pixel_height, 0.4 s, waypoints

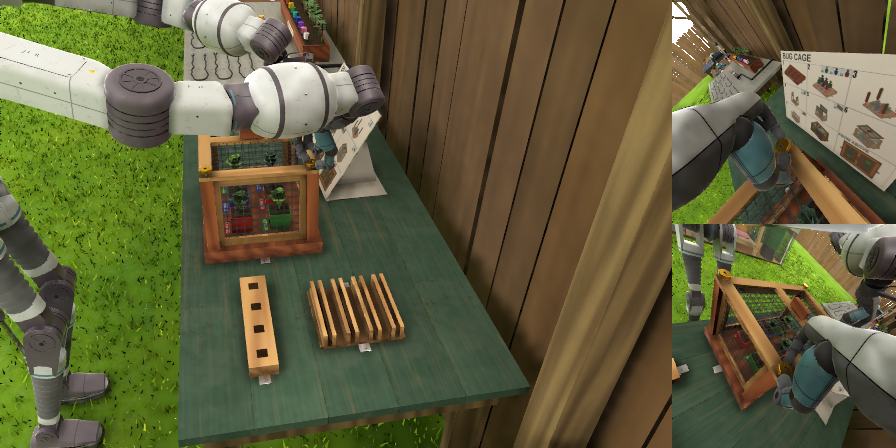R -30 689 1216, -1 100 2, -70 -2 71, 11, tips 24 35 133, 26 79 136, 9 54 92. L -109 691 1557, 0 100 -1, -15 -1 -99, 13, tips 24 -33 133, 26 -78 136, 9 -54 93. Base. Camera 939, 2 58 82, 100 -3 0

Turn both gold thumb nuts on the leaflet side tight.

R313164249500500499489t501505498i501494497m500499496 L289105248500500500487t500491498i501507497m500500494 B500500500
